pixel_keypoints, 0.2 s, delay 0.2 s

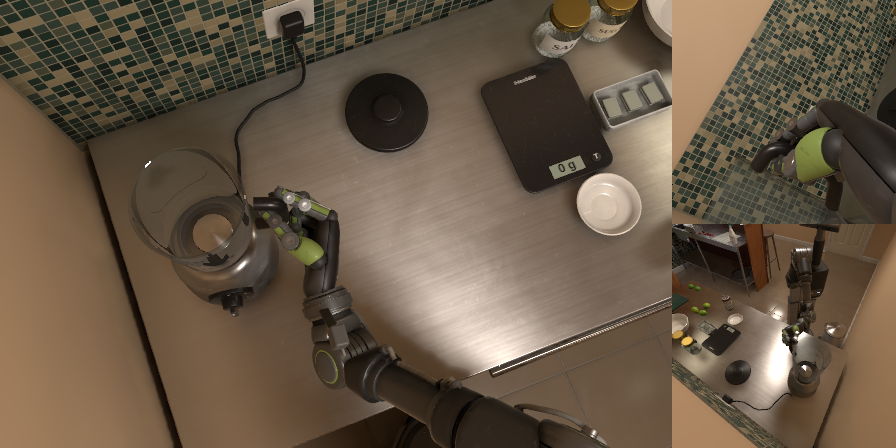R -75 -24 845, -81 -57 -14, 51 -80 32, 8, tips 12 37 113, 29 63 113, 5 60 114, -12 48 55, -26 46 50. Camera 2039, 1 -23 -97

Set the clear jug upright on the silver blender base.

R517549502426502494456437510t505477499i498523501m501523500r500498505l500498505
